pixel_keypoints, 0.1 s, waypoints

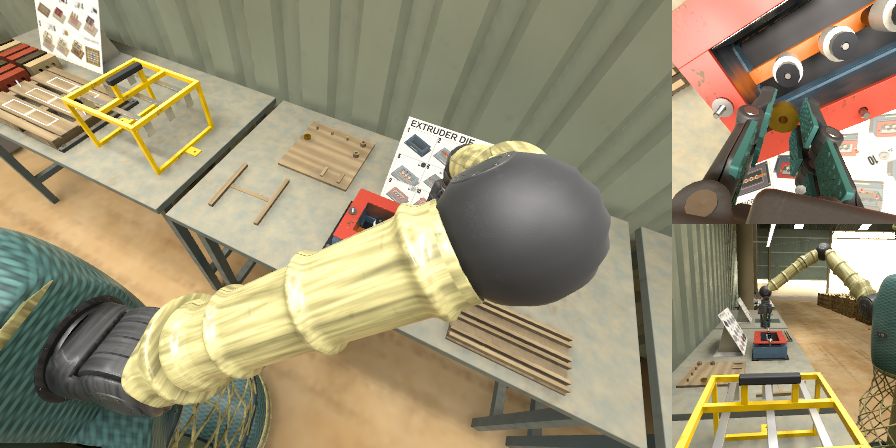R 273 -1 866, -6 56 82, -33 -79 52, 25. Base. Camera 863, 5 -57 -82

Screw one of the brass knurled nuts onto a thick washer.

R634475462618520473614512459 B500500500
